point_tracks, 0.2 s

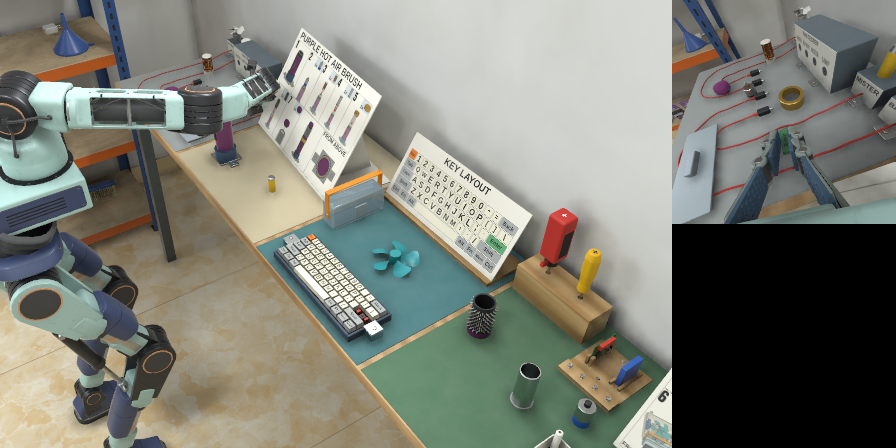R -282 -341 1973, -35 5 94, 89 -29 35, 14. Base. Camera 1838, 0 -76 -65
0: (248.2, 97.7, 1.861)
1: (233.4, 108.2, 1.967)
2: (244.3, 105.5, 1.979)
base: (0.000, 0.000, 0.000)

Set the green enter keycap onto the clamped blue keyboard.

0: (248.3, 94.8, 1.855)
1: (234.6, 105.3, 1.962)
2: (243.3, 103.1, 1.972)
